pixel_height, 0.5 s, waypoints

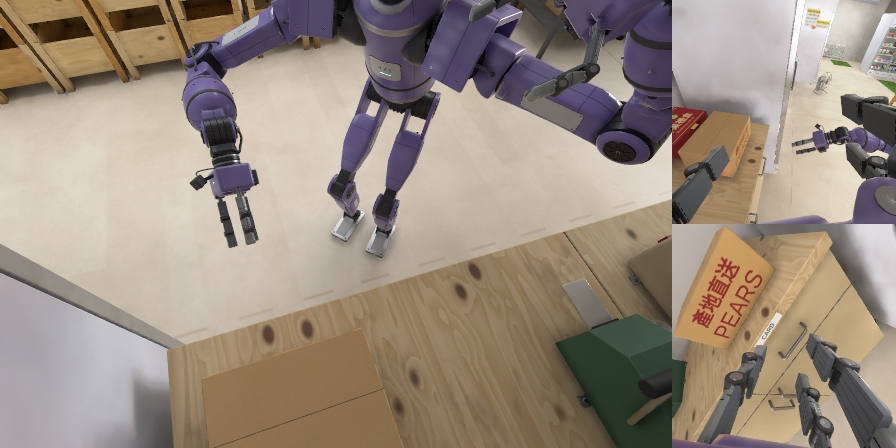R -205 742 387, 24 55 -80, -50 78 38, 45. L 210 269 406, -89 34 -30, -41 -32 85, 128. Camera 1001, 1 87 49, 100 -1 0

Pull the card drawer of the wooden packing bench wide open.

R277296111522523472484 L500047732500500500500
